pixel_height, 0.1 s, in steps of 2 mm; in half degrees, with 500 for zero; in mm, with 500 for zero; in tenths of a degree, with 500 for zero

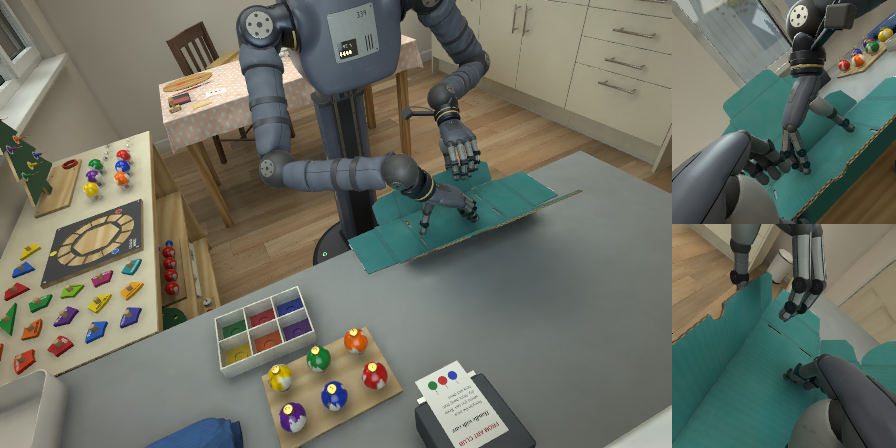R 156 636 694, 3 100 -1, 95 -3 30, 96, tips 12 -12 123, 21 102 125, 4 107 124, -12 107 121, -28 104 102. L 205 582 809, 3 89 -45, -7 45 89, 51, tips 17 -11 125, 21 -77 125, 4 -77 126, -13 -78 122, -28 -80 109. Base. Camera 1410, -12 65 75, 98 17 0

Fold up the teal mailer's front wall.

R442225380501500501490t502504501i500501499m500498501r500500501l500501500 L465177417495500499481t498490499r500500500l500500500 B500500500
